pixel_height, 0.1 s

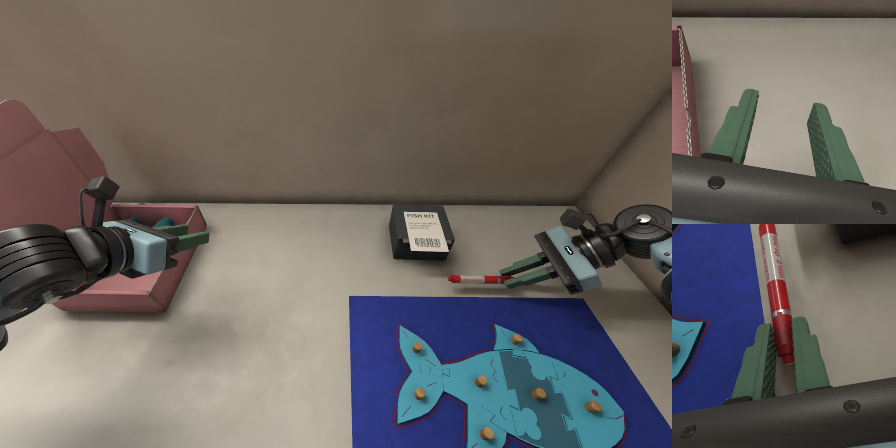R 348 470 307, -74 67 2, 2 0 100, 14. L -261 369 333, 34 58 74, 92 -5 -39, 40. Base. Head 0 46. Camera 512, 0 72 70, 100 0 0

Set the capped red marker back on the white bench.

R497272031500500500486 L182234137496489506500 B500500500
